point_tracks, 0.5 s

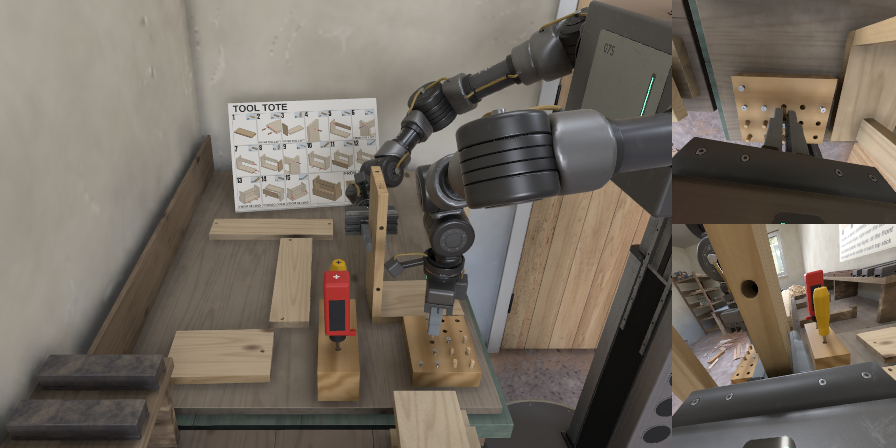R 80 41 1047, 5 51 -86, -100 3 -5, 18. L 179 185 961, -1 86 51, 19 -50 84, 6. Base. Camera 741, 1 -86 -51
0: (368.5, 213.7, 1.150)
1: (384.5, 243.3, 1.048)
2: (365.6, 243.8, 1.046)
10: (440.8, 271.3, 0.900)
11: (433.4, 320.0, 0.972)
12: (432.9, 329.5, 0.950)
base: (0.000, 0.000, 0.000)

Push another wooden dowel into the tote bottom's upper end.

0: (368.5, 213.7, 1.150)
1: (380.1, 243.3, 1.047)
2: (370.0, 243.7, 1.046)
10: (427.7, 202.9, 0.886)
11: (421.2, 258.6, 0.956)
12: (420.6, 264.8, 0.939)
